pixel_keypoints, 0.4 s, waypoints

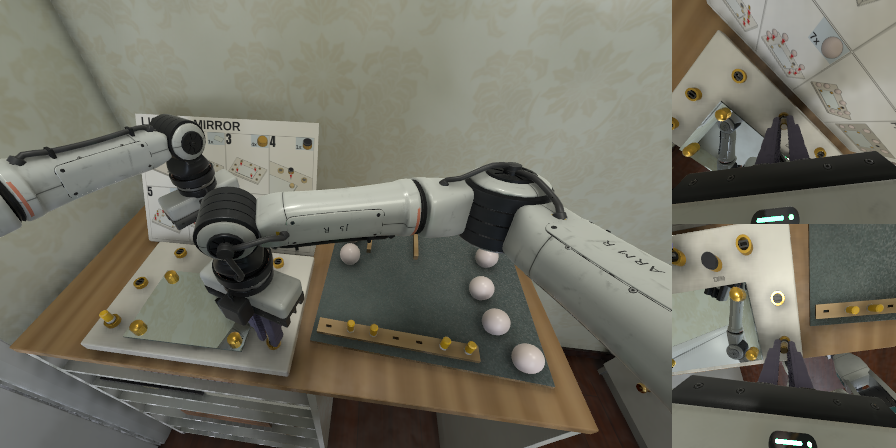R -111 186 473, 0 72 69, 92 28 -29, 13. L -242 53 609, 0 72 70, 69 -51 52, 12. Base. Head -11 44. Camera 1345, 0 -72 -70

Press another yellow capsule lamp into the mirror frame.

R421608508430661502439667511 L372475506393533500385540510 B500500500
